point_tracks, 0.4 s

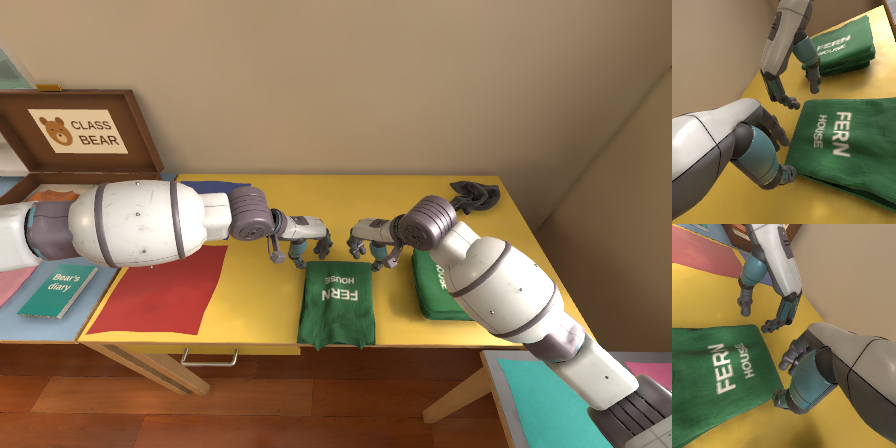R 81 93 746, 0 67 74, -66 -56 51, 37, tips 21 29 153, 30 87 155, 6 87 155. L -66 89 747, 0 67 74, -78 46 -42, 37, tips 21 -29 154, 30 -87 155, 6 -87 155. Base. Head 0 48. Camera 1423, 0 -67 -74
0: (369.6, 228.2, 0.657)
1: (373.4, 264.6, 0.731)
2: (358.1, 251.3, 0.760)
3: (0.021, 0.029, 0.153)
4: (0.030, 0.087, 0.155)
5: (0.006, 0.087, 0.155)
10: (306.8, 226.5, 0.659)
11: (301.4, 262.1, 0.735)
12: (319.0, 251.1, 0.759)
13: (0.021, -0.029, 0.154)
14: (0.030, -0.087, 0.155)
15: (0.006, -0.087, 0.155)
base: (0.000, 0.000, 0.000)
head: (0.001, 0.837)

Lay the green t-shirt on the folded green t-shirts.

0: (368.4, 228.4, 0.659)
1: (372.4, 264.6, 0.734)
2: (356.9, 251.3, 0.763)
10: (307.8, 226.6, 0.661)
11: (302.2, 261.8, 0.738)
12: (319.8, 250.9, 0.762)
head: (0.004, 0.837)
